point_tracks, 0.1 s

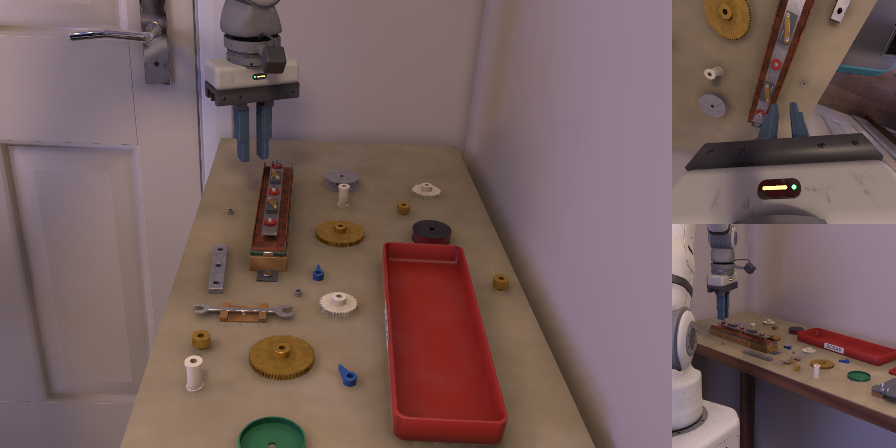R -110 -98 958, -5 88 47, -89 18 -43, 16. Base. Camera 444, 5 -88 -47
0: (251.4, 59.6, 0.903)
1: (264.6, 147.2, 0.966)
2: (239.2, 150.8, 0.951)
base: (0.000, 0.000, 0.000)

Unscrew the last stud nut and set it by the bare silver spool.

0: (266.7, 56.7, 0.923)
1: (279.7, 144.9, 0.979)
2: (253.1, 144.0, 0.977)
